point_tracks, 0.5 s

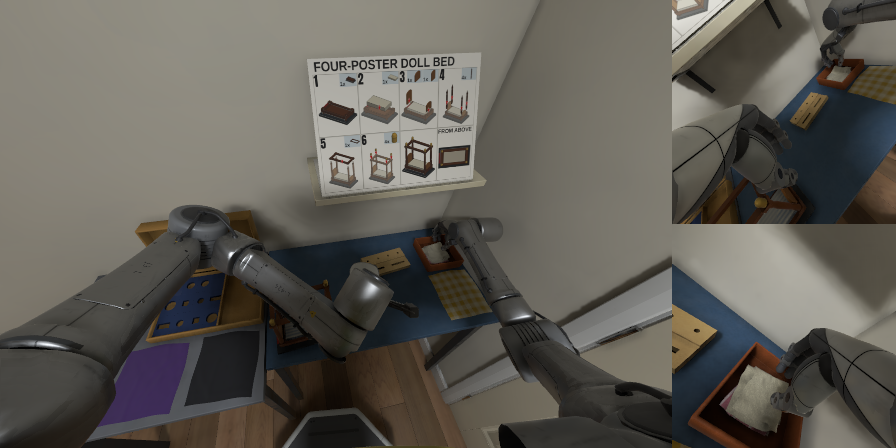R 422 76 922, 2 66 75, -21 -73 65, 31, tips 15 27 134, 26 74 136, 7 74 135, -11 43 71. L 77 187 590, 1 71 71, -13 70 -70, 32, tips 15 -27 134, 25 -74 136, 7 -74 135, -11 -43 71. Base. Head -4 45. Camera 783, 0 -70 -71
0: (449.8, 222.2, 0.831)
1: (442.5, 246.8, 0.905)
2: (436.1, 236.9, 0.938)
3: (0.015, 0.027, 0.134)
4: (0.026, 0.074, 0.136)
5: (0.007, 0.074, 0.135)
6: (-0.011, 0.043, 0.071)
10: (369.5, 269.0, 0.506)
11: (364.4, 304.6, 0.572)
12: (365.1, 286.2, 0.608)
13: (0.015, -0.027, 0.134)
14: (0.025, -0.074, 0.136)
15: (0.007, -0.074, 0.135)
16: (-0.011, -0.043, 0.071)
base: (0.000, 0.000, 0.000)
head: (-0.069, 0.785)

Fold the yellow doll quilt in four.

0: (453.7, 223.1, 0.795)
1: (446.3, 250.3, 0.863)
2: (438.3, 237.7, 0.904)
3: (0.013, 0.021, 0.134)
4: (0.026, 0.080, 0.136)
5: (0.007, 0.081, 0.135)
10: (369.6, 269.1, 0.505)
11: (364.5, 304.6, 0.572)
12: (365.1, 286.2, 0.608)
13: (0.015, -0.026, 0.134)
14: (0.025, -0.074, 0.135)
15: (0.007, -0.075, 0.135)
